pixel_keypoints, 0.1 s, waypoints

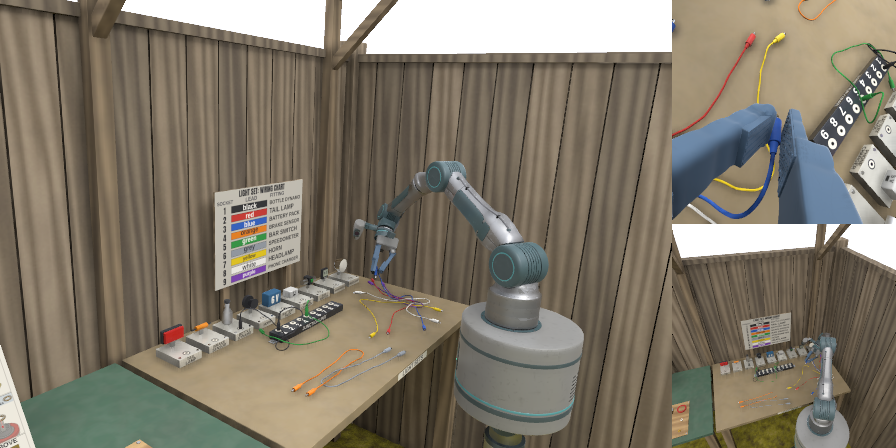R 149 176 1947, -26 86 -45, -96 -27 2, 10. Base. Camera 1619, 5 -97 -23

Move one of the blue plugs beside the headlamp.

R542521501539566509534564508 B500499500
